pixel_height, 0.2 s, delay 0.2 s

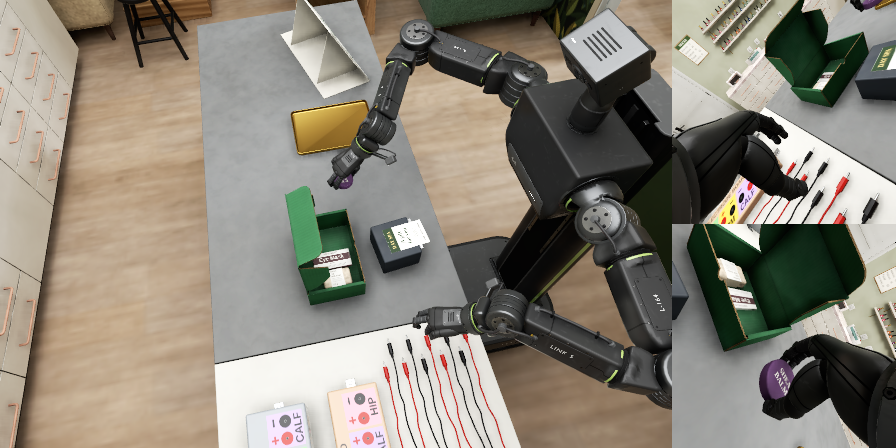R -23 1027 745, -14 97 20, -80 1 -60, 50, tips 12 9 105, 20 71 105, 5 71 105, -9 36 47, -18 35 43. L 181 984 299, -9 100 1, 99 9 -15, 60, tips 12 -3 104, 20 -76 105, 5 -75 105, -8 -34 56, -18 -33 50. Base. Camera 1156, -4 86 50, 100 4 0

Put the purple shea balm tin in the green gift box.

R334217112500492501486t501514499i499492500m500493499r500500500l500499501 L434325171500500500501t500500500i500500500m500500500r500500500l500500500 B500500500
